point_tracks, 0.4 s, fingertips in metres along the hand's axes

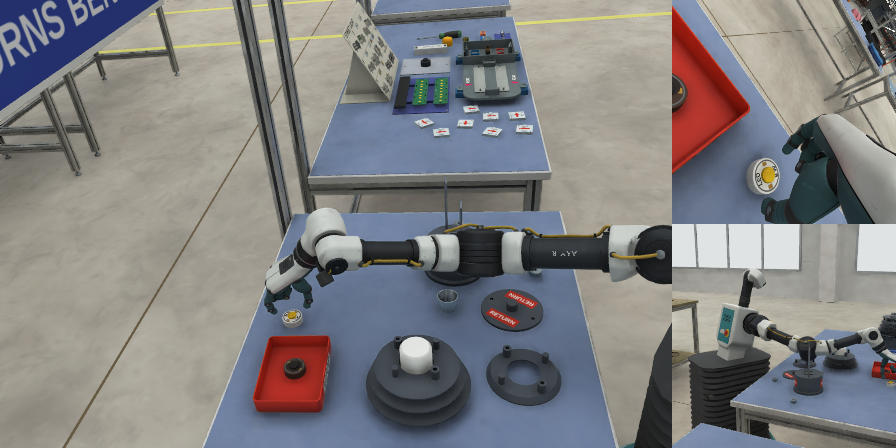R -100 180 1334, 10 71 69, -98 17 -3, 37, tips 15 11 124, 15 83 126, 7 43 74, -10 40 66, -21 39 60. Base. Camera 923, -12 -82 -56
0: (280.0, 269.2, 1.250)
1: (301.9, 303.4, 1.334)
2: (276.2, 308.0, 1.333)
3 thumb: (0.015, 0.011, 0.124)
4 index: (0.015, 0.083, 0.126)
5 middle: (0.007, 0.043, 0.074)
6 ring: (-0.010, 0.040, 0.066)
7 little: (-0.021, 0.039, 0.060)
base: (0.000, 0.000, 0.000)

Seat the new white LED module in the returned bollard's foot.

0: (281.9, 279.5, 1.264)
1: (303.5, 312.8, 1.348)
2: (278.0, 317.3, 1.346)
7 little: (-0.021, 0.039, 0.059)
